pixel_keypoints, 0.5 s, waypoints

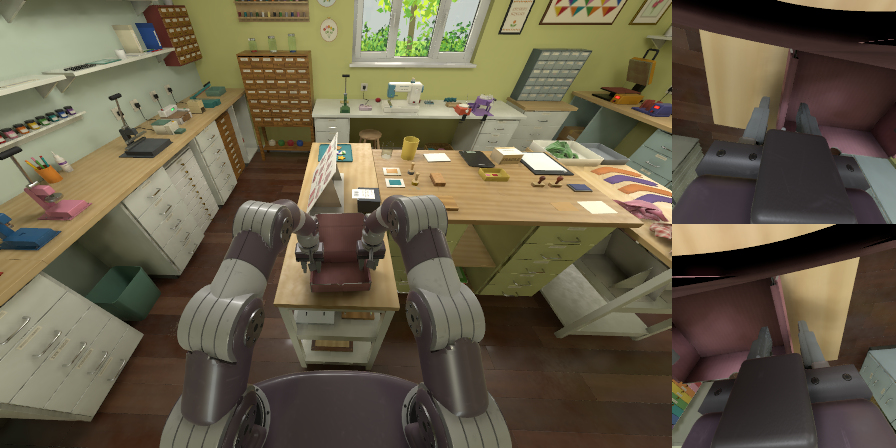R 119 158 845, -1 71 70, 100 -2 3, 40. L -90 166 839, 0 72 70, 100 -1 2, 40. Base. Camera 769, 0 -72 -70

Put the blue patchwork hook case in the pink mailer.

R553552375531584388561583388 L457547397475579407446580408 B500500500
